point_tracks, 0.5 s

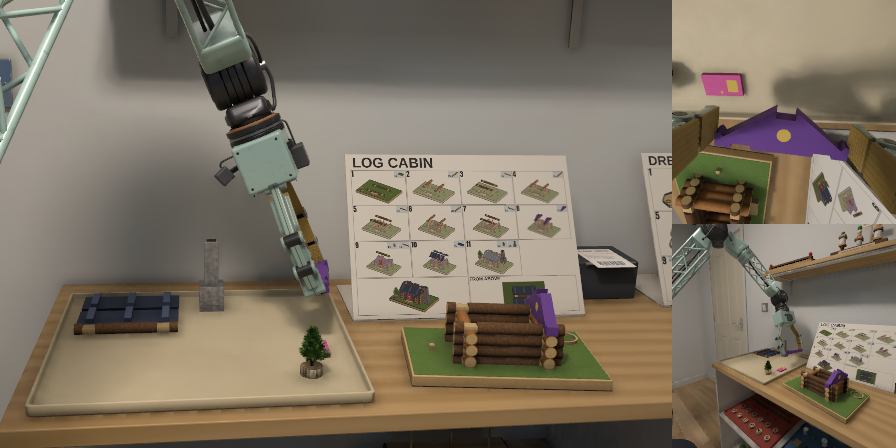R -37 80 1407, 36 91 21, -1 -23 97, 135. Base. Camera 1355, 3 -97 -25
0: (285.1, 204.6, 1.381)
1: (311.8, 286.1, 1.331)
2: (313.2, 259.2, 1.482)
base: (0.000, 0.000, 0.000)

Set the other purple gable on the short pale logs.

0: (289.3, 206.3, 1.359)
1: (340.8, 276.3, 1.316)
2: (309.8, 266.2, 1.455)
